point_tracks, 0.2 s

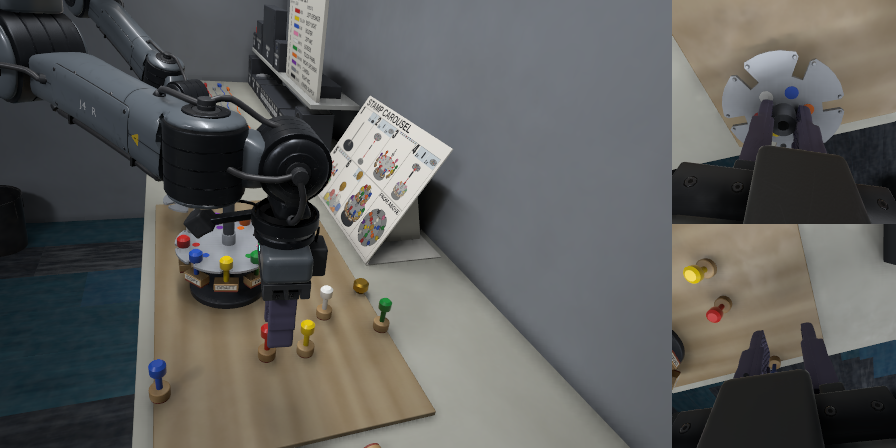R -68 119 536, -11 87 48, 20 49 -85, 34. L -320 -69 1000, -11 87 47, -15 46 -88, 23. Base. Camera 537, 11 -87 -48
0: (283.3, 236.2, 0.479)
1: (275.3, 308.3, 0.558)
2: (279.6, 338.8, 0.513)
10: (188.4, 139.8, 0.943)
11: (186.6, 195.8, 0.981)
12: (194.9, 188.0, 1.019)
base: (0.000, 0.000, 0.000)

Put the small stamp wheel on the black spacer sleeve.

10: (188.9, 111.7, 0.907)
11: (188.8, 168.9, 0.955)
12: (193.0, 165.6, 0.973)
